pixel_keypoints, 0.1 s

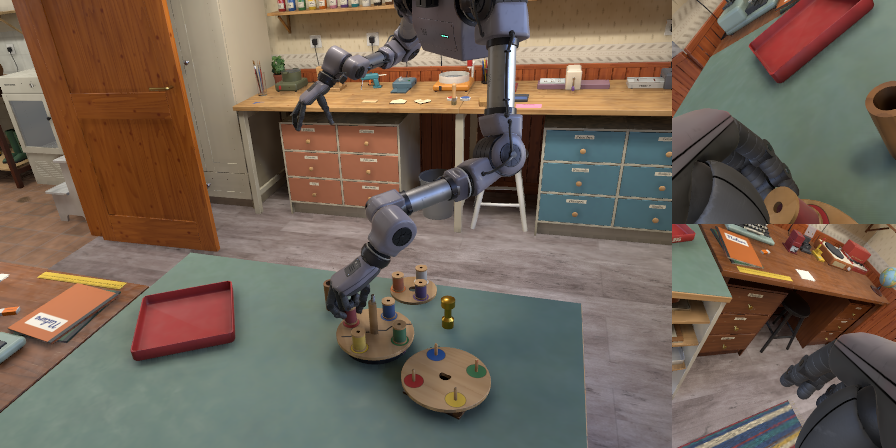R -72 -336 1764, 9 89 45, -95 21 -22, 96, tips 15 -12 123, 26 105 124, 5 106 125, -16 106 122, -40 102 103. L 33 191 1165, 9 89 45, 98 -15 10, 21, tips 15 -30 123, 22 -67 125, 5 -65 124, -11 -40 62, -27 -38 56. Base. Camera 763, -9 -89 -45

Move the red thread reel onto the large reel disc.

R474297500 L508537486519607486507609487t501489497i499508498m500506498r500500497l500500499 B500500500
